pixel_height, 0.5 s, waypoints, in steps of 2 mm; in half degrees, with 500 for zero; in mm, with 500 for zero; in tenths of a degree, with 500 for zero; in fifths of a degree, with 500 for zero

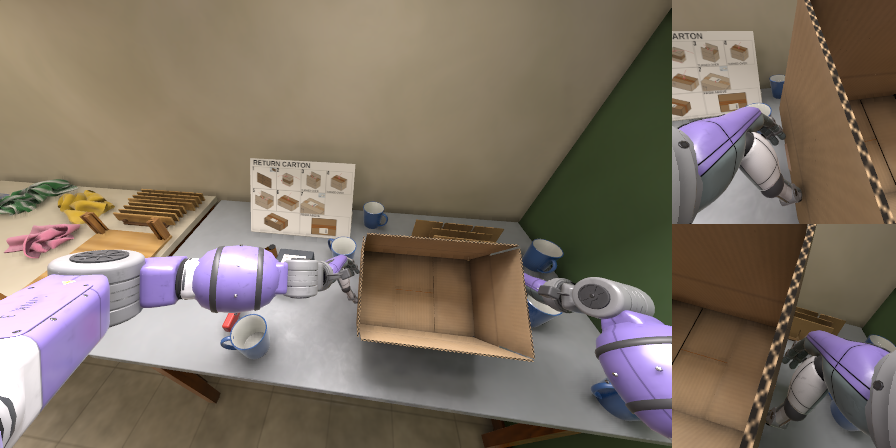R 399 526 309, -36 93 3, 20 5 98, 75, tips 13 2 124, 22 93 125, 4 92 125, -12 93 121. L 52 528 352, 53 85 -6, -4 -4 -100, 75, tips 13 -2 124, 21 -92 125, 4 -91 125, -12 -92 121. Base. Head 7 41. Camera 1437, 0 66 75, 100 0 0

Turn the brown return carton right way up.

R481309436457500507501t512499501i502499500m500499500r500500500 L354295436455499504501t516500501i502499500m500500500r500500500
